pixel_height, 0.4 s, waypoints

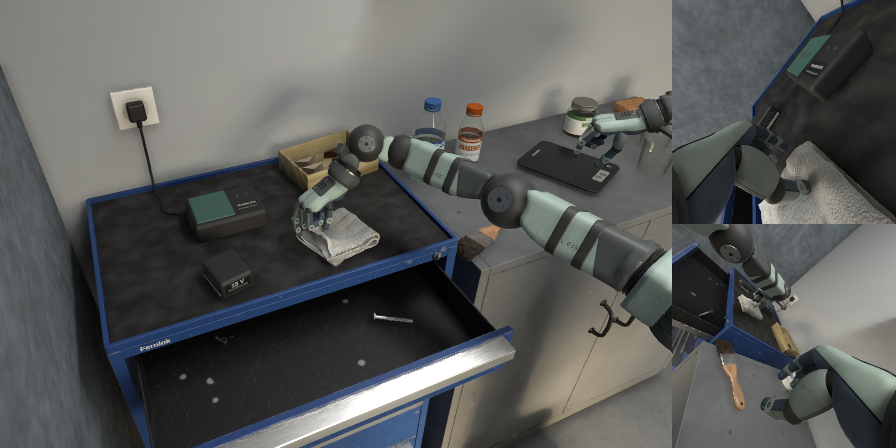R 503 538 913, -31 95 8, -92 -32 23, 18, tips 13 18 104, 13 61 106, 5 37 63, -8 34 55. L -48 647 824, -8 100 -5, 87 9 48, 29, tips 13 -10 104, 13 -68 105, 6 -37 62, -8 -34 55. Camera 806, 0 61 79, 100 0 0

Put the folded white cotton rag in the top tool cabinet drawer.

R587157268t500500500i500500500m500500499r500500500 L319217185503498496499t500500500i500500500m500500500r500500500
